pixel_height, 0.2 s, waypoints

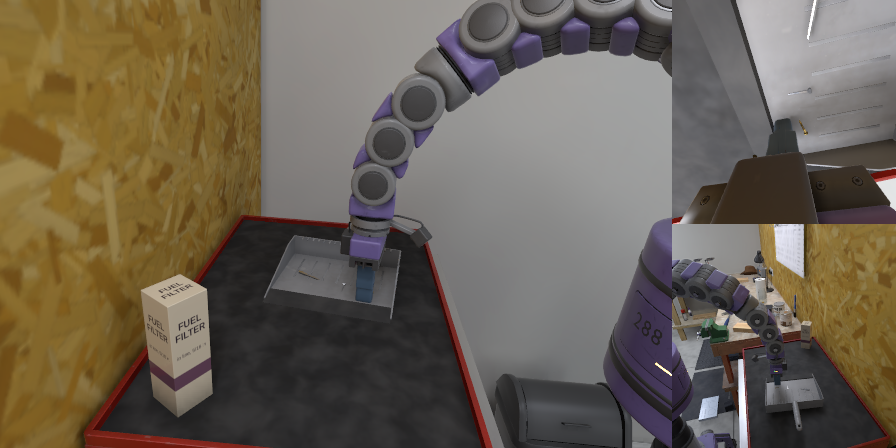R 77 411 681, 1 100 -1, 23 1 97, 0. Camera 427, 2 38 92, 100 -6 0

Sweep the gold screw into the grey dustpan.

R363295013500500500500
